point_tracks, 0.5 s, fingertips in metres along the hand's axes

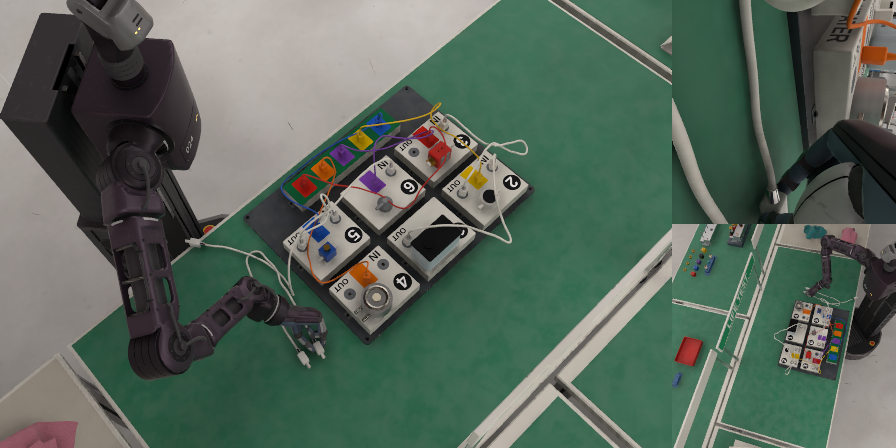R -41 257 1519, 35 89 30, 86 -43 27, 4, tips 12 28 104, 13 51 105, 6 37 57, -8 34 51, -18 33 46. Base. Camera 1486, -5 -44 -90
0: (295.2, 295.3, 1.483)
1: (310.9, 346.2, 1.516)
2: (320.5, 341.0, 1.522)
3 thumb: (0.012, 0.028, 0.104)
4 index: (0.013, 0.051, 0.105)
5 middle: (0.006, 0.037, 0.057)
6 ring: (-0.008, 0.034, 0.051)
7 little: (-0.018, 0.033, 0.046)
base: (0.000, 0.000, 0.000)

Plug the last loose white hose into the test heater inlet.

0: (302.2, 282.5, 1.408)
1: (315.9, 330.2, 1.465)
2: (324.2, 325.4, 1.471)
3 thumb: (0.015, 0.049, 0.096)
4 index: (0.017, 0.030, 0.097)
5 middle: (0.006, 0.038, 0.053)
6 ring: (-0.008, 0.035, 0.048)
7 little: (-0.018, 0.034, 0.043)
